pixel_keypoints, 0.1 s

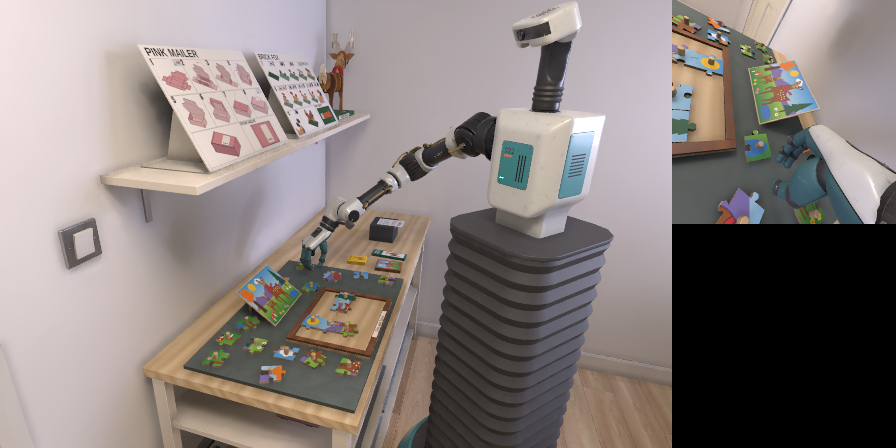R -74 148 1487, -1 93 36, -86 18 -48, 20, tips 15 29 124, 23 64 126, 6 65 125, -10 40 66, -22 39 59. Base. Camera 742, 1 -93 -36

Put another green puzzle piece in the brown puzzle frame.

R472506534478550532465552534t500501500i500500500m500501500r500500500l500500500 B500500500
